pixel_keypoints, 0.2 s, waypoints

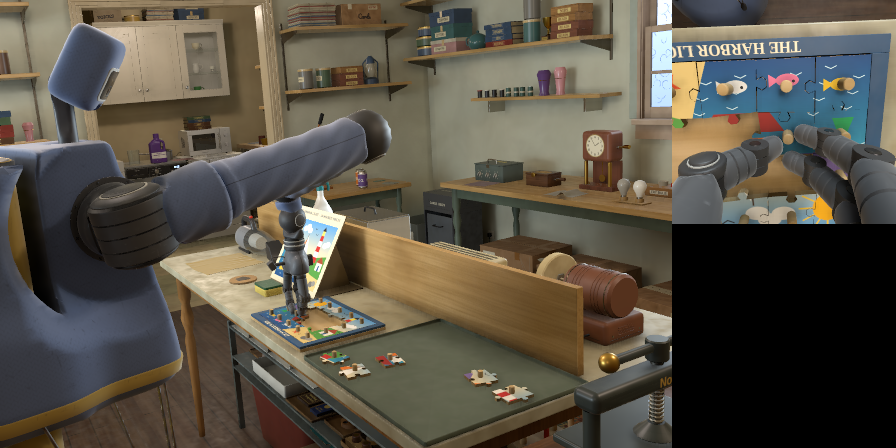R -105 242 1979, 7 97 22, -38 -18 91, 5, tips 0 -13 175, 15 20 178, -15 9 177. Base. Camera 656, -8 -98 -20

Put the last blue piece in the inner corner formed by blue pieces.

R460558498465622494461615502t500489501i500506500m500509501 B500500500
